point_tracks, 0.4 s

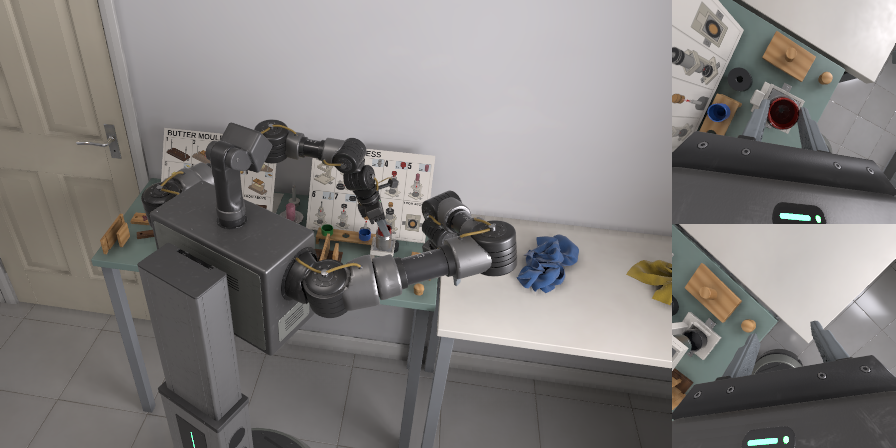R 318 146 1799, 21 62 76, 71 44 -55, 72. L 151 12 1928, 40 70 59, 9 61 -79, 40. Base. Camera 1368, 1 -79 -61
0: (441.3, 248.9, 1.708)
1: (432.0, 265.7, 1.824)
2: (457.5, 281.0, 1.773)
10: (369.5, 198.7, 1.858)
11: (385.1, 232.7, 1.905)
12: (382.2, 220.9, 1.952)
base: (0.000, 0.000, 0.000)

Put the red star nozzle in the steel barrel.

0: (441.3, 248.8, 1.708)
1: (432.0, 265.7, 1.824)
2: (457.5, 280.9, 1.773)
10: (369.5, 198.7, 1.858)
11: (385.5, 234.0, 1.900)
12: (381.9, 219.6, 1.958)
